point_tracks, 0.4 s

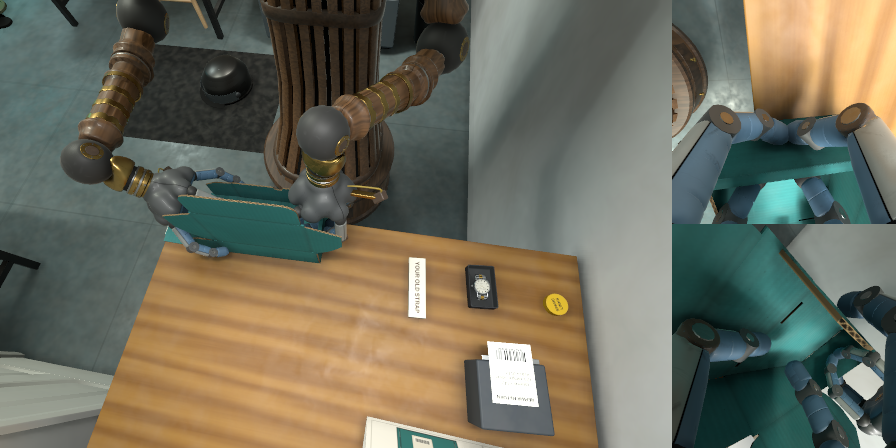R -242 -14 768, 76 35 54, 63 -20 -75, 26, tips 0 -31 176, 82 -1 180, 0 15 179, -79 1 178. L -29 5 751, -3 51 86, 58 71 -40, 13, tips 0 16 171, 11 5 168, -2 -17 168, -12 -5 169. Base. Camera 1531, -4 -39 -92
0: (177.0, 196.1, 0.703)
1: (226.1, 218.9, 0.785)
2: (234.0, 214.7, 0.750)
3: (0.000, -0.031, 0.176)
4: (0.082, -0.001, 0.180)
5: (0.000, 0.015, 0.179)
6: (-0.079, 0.001, 0.178)
10: (322.2, 194.2, 0.648)
11: (326.3, 230.4, 0.745)
12: (318.0, 219.9, 0.758)
13: (0.000, 0.016, 0.171)
14: (0.011, 0.005, 0.168)
15: (-0.002, -0.017, 0.168)
16: (-0.012, -0.005, 0.169)
base: (0.000, 0.000, 0.000)

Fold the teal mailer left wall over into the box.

0: (179.9, 197.9, 0.711)
1: (227.3, 220.9, 0.799)
2: (237.5, 215.4, 0.751)
3: (0.000, -0.040, 0.181)
4: (0.083, 0.002, 0.179)
6: (-0.073, 0.002, 0.178)
10: (322.2, 195.5, 0.653)
11: (329.1, 235.0, 0.745)
12: (314.8, 216.7, 0.768)
13: (0.000, 0.028, 0.182)
14: (0.026, -0.003, 0.174)
15: (0.002, -0.033, 0.173)
16: (-0.026, 0.004, 0.174)
